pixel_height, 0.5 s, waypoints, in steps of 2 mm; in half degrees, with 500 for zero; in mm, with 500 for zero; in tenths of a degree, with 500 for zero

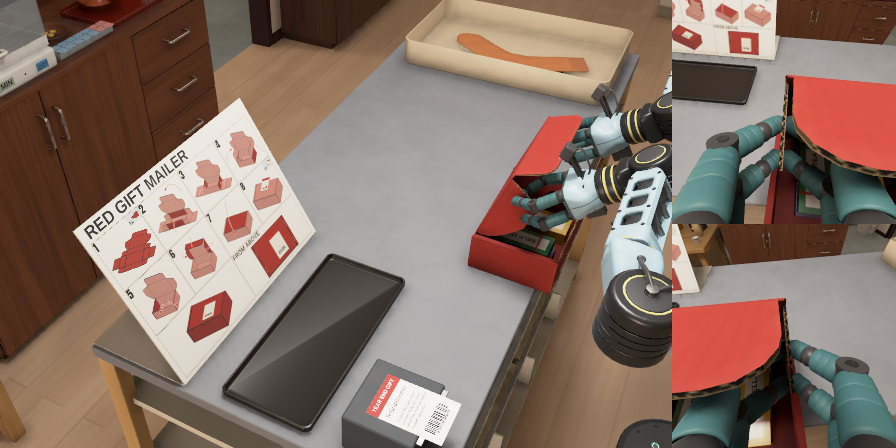R 411 761 1130, -70 56 44, 56 3 83, 0, tips 19 -3 130, 19 9 129, -19 12 130, -19 0 127. L 311 761 949, -75 56 35, 40 -3 92, 0, tips 19 6 130, 19 -6 130, -19 -8 131, -19 4 129. Base. Camera 1764, -1 64 77, 100 1 0

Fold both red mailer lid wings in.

R559145502501499500500t500529478i500460468m500458465r500532470 L525205502500500501500t500470479i500540463m500543461r500463468 B500500500
